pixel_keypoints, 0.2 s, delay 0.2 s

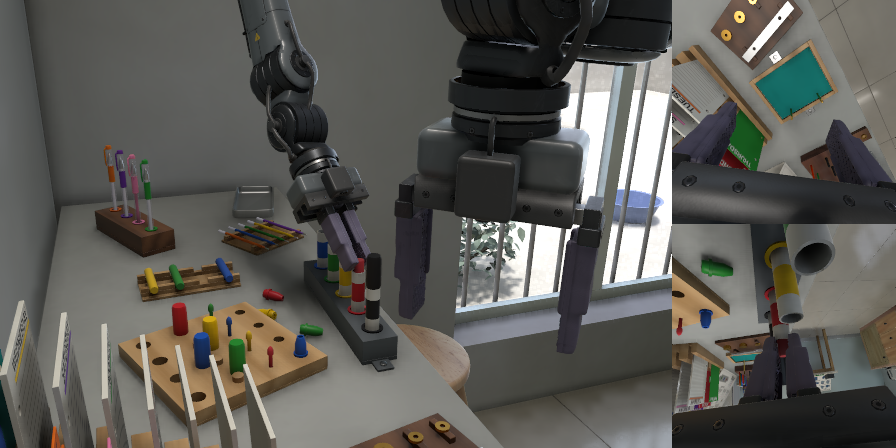R 25 44 859, 39 87 -31, 83 -18 52, 12. L 101 58 436, -1 94 34, 90 15 -40, 94. Base. Camera 442, 1 -94 -34

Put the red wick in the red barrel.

R484433500503554495533542505 L666363500 B500500500
